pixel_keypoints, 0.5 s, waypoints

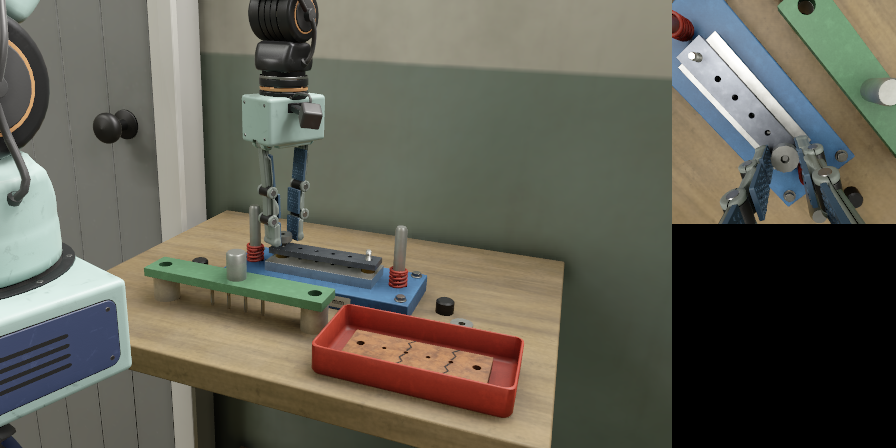R -72 4 843, -3 95 31, -73 20 -66, 27. Base. Camera 355, 3 -95 -31

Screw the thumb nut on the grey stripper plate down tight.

R446376499467501491426505508 B500500500
